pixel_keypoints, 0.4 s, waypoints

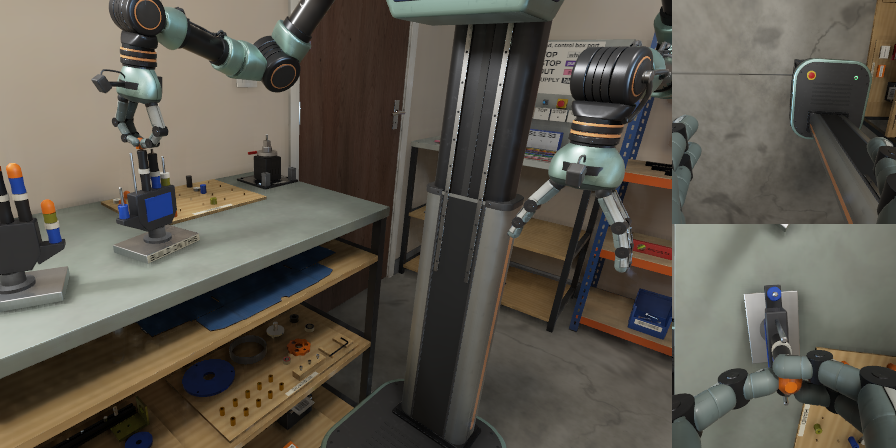R -377 -149 787, -16 91 38, -88 -31 38, 2, tips 0 -12 129, 12 1 128, -12 14 131. L 342 28 606, -4 93 36, -73 -27 62, 126, tips 0 75 145, 12 -74 147, -12 -74 147. Base. Camera 1226, 4 -93 -36

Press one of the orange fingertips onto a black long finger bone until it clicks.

R305300507310396508305393505t500512492i500505506m500479485 L747408500678506500784550500 B500500500
